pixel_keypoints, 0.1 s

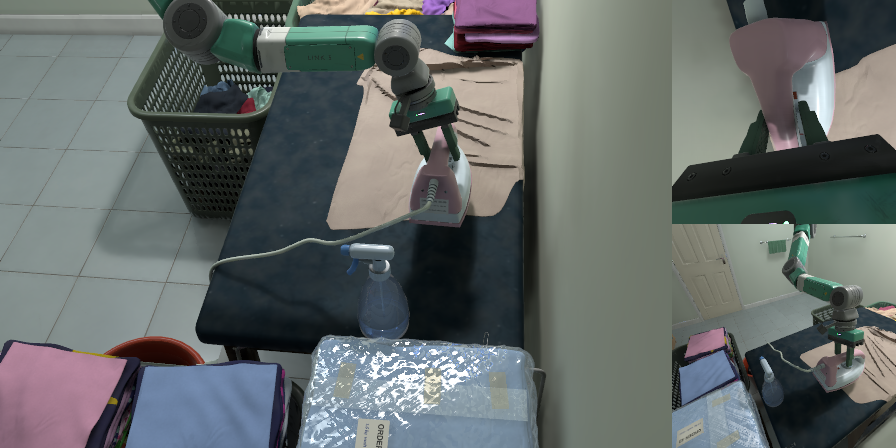R 191 -123 1358, 40 75 53, -89 18 42, 38. Camera 1081, -10 -68 -73

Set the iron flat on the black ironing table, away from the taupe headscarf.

R583313498611395503600398492
